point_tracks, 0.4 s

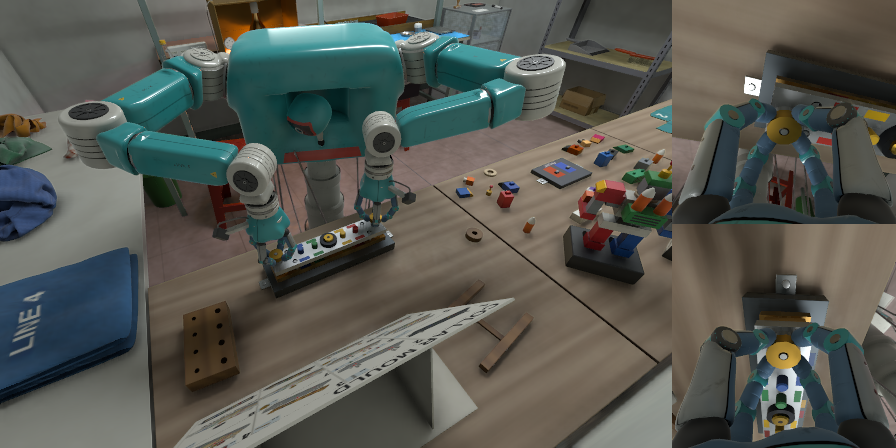R -129 66 662, 5 74 67, 28 -66 70, 24, tips 0 -19 122, 18 0 122, 0 18 122, -19 0 123. L 95 -16 739, 4 74 67, -9 67 -73, 23, tips 0 18 122, 18 0 122, 0 -18 121, -18 0 122. Base. Camera 576, -3 -73 -68
0: (263.4, 211.1, 0.581)
1: (270.6, 261.4, 0.647)
2: (279.1, 246.5, 0.677)
3: (0.000, -0.019, 0.122)
4: (0.018, 0.000, 0.122)
5: (0.000, 0.018, 0.122)
6: (-0.019, 0.000, 0.123)
10: (377.3, 174.1, 0.658)
11: (374.6, 222.4, 0.723)
12: (374.4, 210.7, 0.754)
13: (0.000, 0.018, 0.122)
14: (0.018, 0.000, 0.122)
15: (0.000, -0.018, 0.121)
16: (-0.018, 0.000, 0.122)
base: (0.000, 0.000, 0.000)

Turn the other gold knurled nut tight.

0: (262.7, 211.2, 0.580)
1: (268.1, 256.3, 0.657)
2: (280.8, 251.6, 0.665)
3: (0.000, -0.007, 0.116)
4: (0.001, 0.000, 0.113)
5: (0.000, 0.002, 0.113)
6: (0.000, 0.000, 0.112)
10: (377.1, 174.1, 0.657)
11: (369.9, 218.9, 0.732)
12: (378.5, 214.1, 0.744)
13: (0.000, 0.006, 0.116)
14: (-0.001, 0.000, 0.112)
15: (0.000, -0.001, 0.112)
16: (0.002, 0.000, 0.111)
